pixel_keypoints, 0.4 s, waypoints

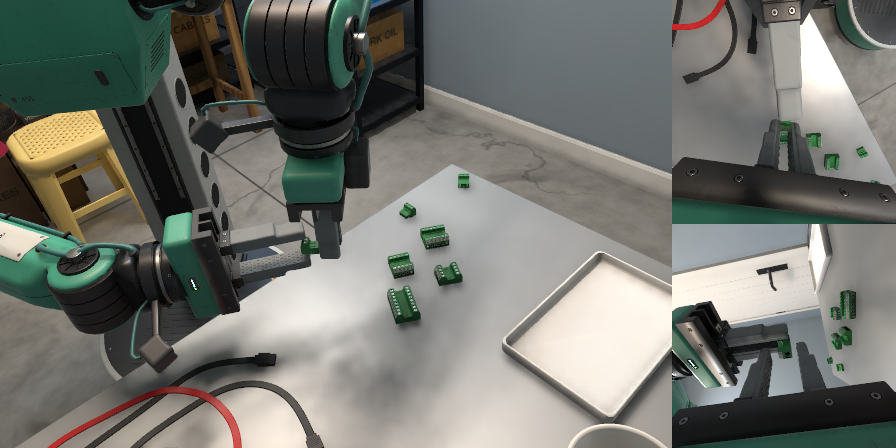R -42 23 536, 98 -21 5, 12 75 65, 29. L -6 17 530, 9 75 65, 8 -66 75, 10. Camera 473, -12 -76 -64

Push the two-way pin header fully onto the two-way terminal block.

R346567500 L508378496518518490517537503
